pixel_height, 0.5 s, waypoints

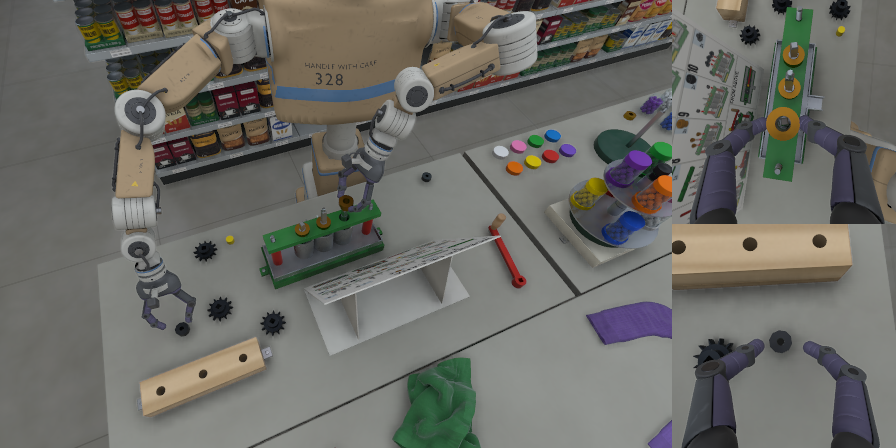R -371 887 277, 13 89 -45, -96 0 -29, 45, tips 0 -31 146, 0 31 147. L 51 720 535, -39 88 -26, -54 1 84, 32, tips 0 24 146, 0 -25 146. Base. Camera 944, 3 84 54, 100 -3 0

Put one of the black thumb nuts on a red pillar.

R174320057500500500501t500500500i500500500 L346202214501500499485t500489497i500515496 B500500500
